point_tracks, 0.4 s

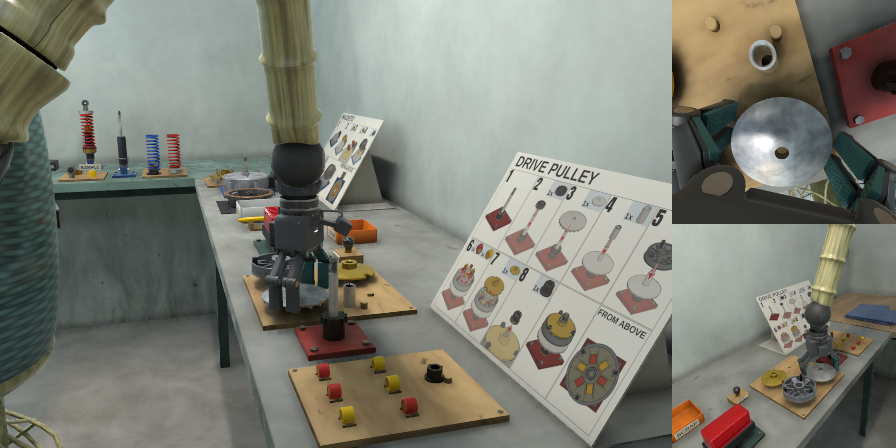R -58 124 1016, 1 97 23, -37 21 -90, 112. Camera 1186, 0 -97 -23
0: (298.8, 227.2, 0.989)
1: (316.1, 284.8, 1.076)
2: (282.5, 310.2, 0.957)

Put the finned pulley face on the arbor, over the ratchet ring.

0: (293.3, 226.8, 0.992)
1: (310.8, 284.3, 1.079)
2: (276.7, 309.5, 0.960)
